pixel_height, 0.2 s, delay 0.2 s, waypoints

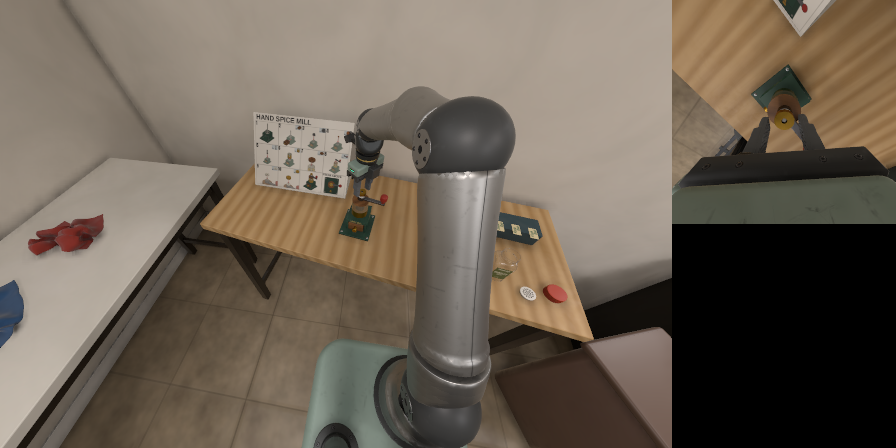R 88 512 559, -1 100 2, 77 0 64, 41. Base. Head 9 51. Camera 695, 0 78 62, 100 0 0

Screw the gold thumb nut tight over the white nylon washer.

R373182240530500526544 B500500500
